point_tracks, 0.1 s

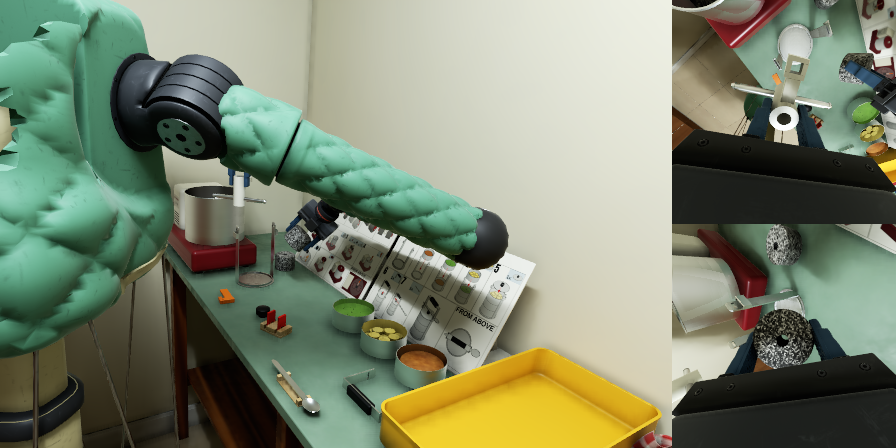R -112 41 1437, -62 56 55, 67 74 2, 68. L -276 -121 1371, -7 96 26, 97 13 -22, 34. Base. Camera 1442, 7 -96 -27
0: (322.1, 214.0, 1.371)
1: (287.9, 225.8, 1.436)
2: (307.6, 247.4, 1.437)
10: (239.1, 138.5, 1.339)
11: (247.2, 181.8, 1.365)
12: (230.0, 179.7, 1.377)
base: (0.000, 0.000, 0.000)

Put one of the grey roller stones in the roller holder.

0: (325.8, 205.9, 1.337)
1: (292.0, 213.4, 1.410)
2: (301.9, 237.1, 1.392)
10: (239.1, 138.3, 1.339)
11: (245.6, 181.4, 1.366)
12: (231.5, 179.8, 1.375)
base: (0.000, 0.000, -0.001)
